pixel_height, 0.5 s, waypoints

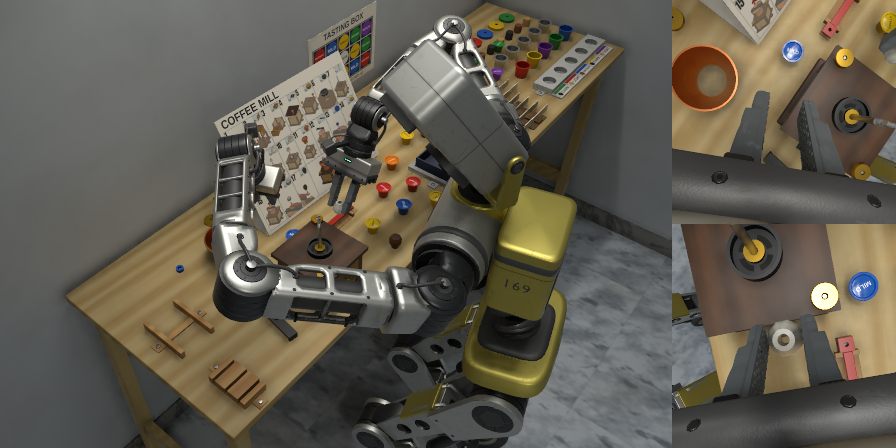R 8 979 1062, -29 89 -35, -77 0 63, 28. L -146 909 1008, 14 89 43, 96 0 -29, 25. Base. Camera 1140, 0 70 71, 100 0 0

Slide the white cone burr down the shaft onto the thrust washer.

R324200229500500500473 L220203185500515501500 B500500500
